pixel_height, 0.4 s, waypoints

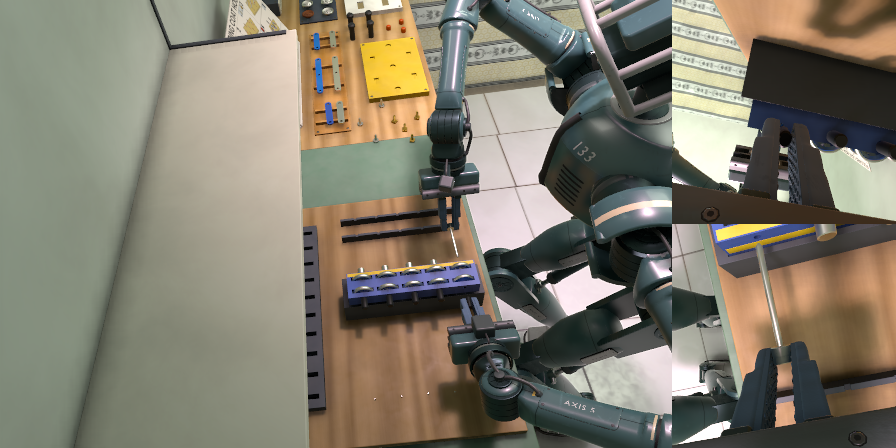R 138 875 703, 2 94 -35, -100 0 -6, 13. L 150 882 511, -6 34 94, -100 0 -6, 9. Base. Camera 969, -8 77 63, 99 11 0

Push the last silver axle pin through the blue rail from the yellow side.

R450228087501500500487 L468304085500500500499
